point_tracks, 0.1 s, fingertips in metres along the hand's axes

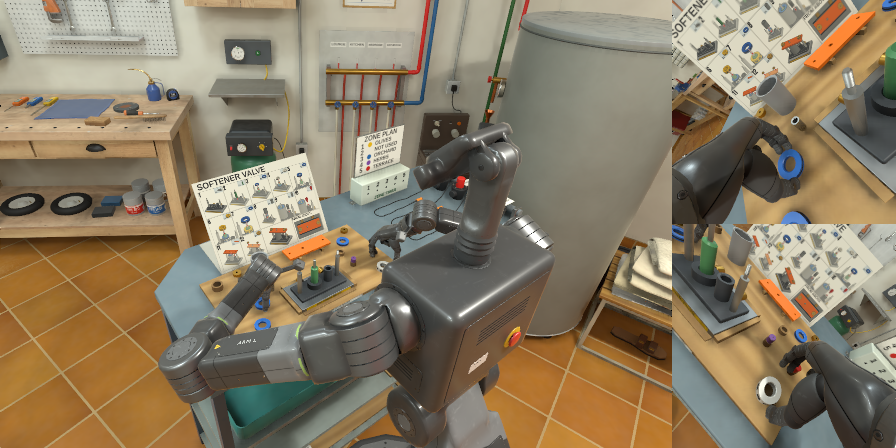R 156 106 1346, -3 82 57, -81 -35 47, 61, tips 15 9 124, 24 85 126, 6 85 125, -10 40 66, -21 39 60. L -216 221 1209, -3 82 57, 45 52 -73, 41, tips 14 -15 125, 25 -69 126, 6 -73 125, -10 -40 66, -22 -39 60. Base. Camera 908, 3 -82 -57
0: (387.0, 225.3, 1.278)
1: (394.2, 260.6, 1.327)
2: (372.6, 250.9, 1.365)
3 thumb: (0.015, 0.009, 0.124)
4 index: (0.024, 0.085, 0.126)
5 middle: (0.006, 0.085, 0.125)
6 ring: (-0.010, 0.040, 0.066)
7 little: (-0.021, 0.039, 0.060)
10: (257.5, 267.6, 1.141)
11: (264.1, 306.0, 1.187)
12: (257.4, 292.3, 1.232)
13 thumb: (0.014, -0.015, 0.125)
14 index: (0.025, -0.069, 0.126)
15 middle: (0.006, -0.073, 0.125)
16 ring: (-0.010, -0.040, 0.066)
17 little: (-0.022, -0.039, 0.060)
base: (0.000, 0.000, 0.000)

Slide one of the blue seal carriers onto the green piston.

0: (387.0, 225.2, 1.277)
1: (394.3, 260.5, 1.327)
2: (372.7, 250.8, 1.364)
4 index: (0.024, 0.084, 0.126)
10: (256.5, 254.9, 1.117)
11: (262.2, 292.6, 1.169)
12: (257.3, 282.9, 1.201)
13 thumb: (0.016, -0.026, 0.124)
14 index: (0.023, -0.066, 0.125)
15 middle: (0.006, -0.068, 0.124)
16 ring: (-0.010, -0.040, 0.063)
17 little: (-0.021, -0.039, 0.057)
